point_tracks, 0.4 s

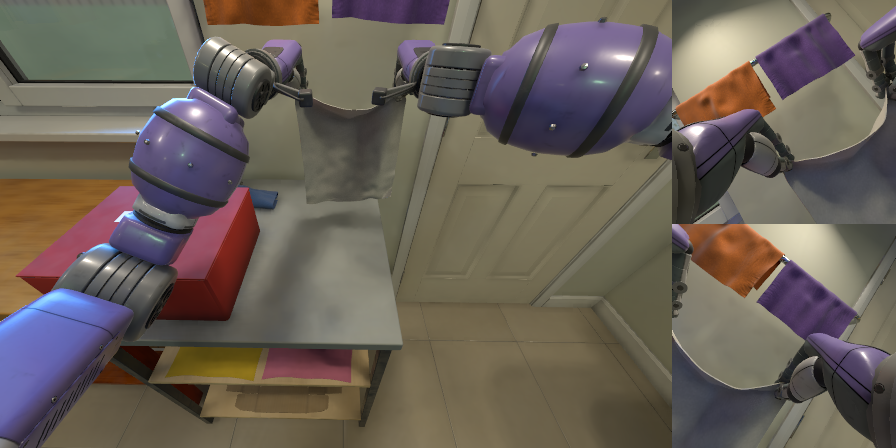R 125 -265 506, 0 5 100, 0 -100 5, 0, tips 14 39 125, 20 50 125, 5 47 125, -12 47 122. L -71 -266 507, 13 6 99, -12 99 -4, 0, tips 15 -44 124, 22 -52 126, 3 -46 124, -13 -47 122. Base. Head 0 42. Camera 1343, 0 -74 -67
0: (416.9, 44.2, 0.387)
1: (397.8, 94.6, 0.506)
2: (397.7, 84.9, 0.507)
3: (0.014, 0.039, 0.125)
4: (0.020, 0.050, 0.125)
5: (0.005, 0.047, 0.125)
6: (-0.012, 0.047, 0.122)
10: (278.4, 44.0, 0.388)
11: (298.7, 94.4, 0.506)
12: (300.0, 84.7, 0.507)
13: (0.015, -0.044, 0.124)
14: (0.022, -0.052, 0.126)
15: (0.003, -0.046, 0.124)
16: (-0.013, -0.047, 0.122)
base: (0.000, 0.000, 0.000)
head: (0.001, 0.733)

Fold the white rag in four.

0: (417.0, 44.3, 0.387)
1: (397.9, 94.7, 0.506)
2: (397.8, 85.0, 0.507)
3: (0.017, 0.061, 0.117)
4: (0.019, 0.038, 0.121)
5: (0.005, 0.042, 0.123)
6: (-0.012, 0.048, 0.122)
10: (278.4, 44.0, 0.388)
11: (298.6, 94.4, 0.506)
12: (300.0, 84.7, 0.507)
13: (0.019, -0.074, 0.108)
14: (0.019, -0.031, 0.116)
15: (0.005, -0.038, 0.120)
